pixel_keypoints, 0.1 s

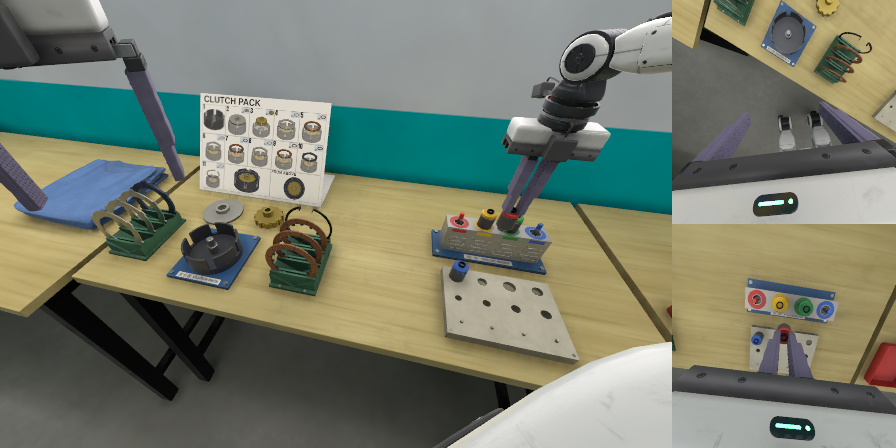R 358 -35 540, 0 75 66, 97 15 -18, 14. L -258 -49 306, 0 75 67, 91 -28 32, 128. Base. Camera 516, 0 -75 -66

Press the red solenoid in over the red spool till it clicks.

R679364540649447534659448539 L195253500344414500192459500 B500500500
